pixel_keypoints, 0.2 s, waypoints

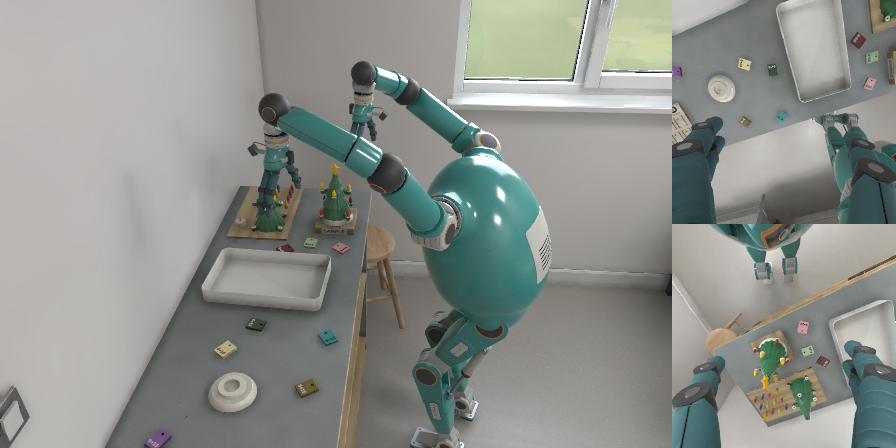R 87 -248 1858, 3 84 55, -49 49 -72, 126, tips 0 -75 146, 12 74 147, -12 74 147. L -136 -69 1479, 3 84 55, 49 -49 72, 126, tips 0 75 145, 12 -74 147, -12 -74 147. Base. Camera 1180, -3 -84 -55

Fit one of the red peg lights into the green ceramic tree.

R526329500536369500515396500 L442394500 B501498516
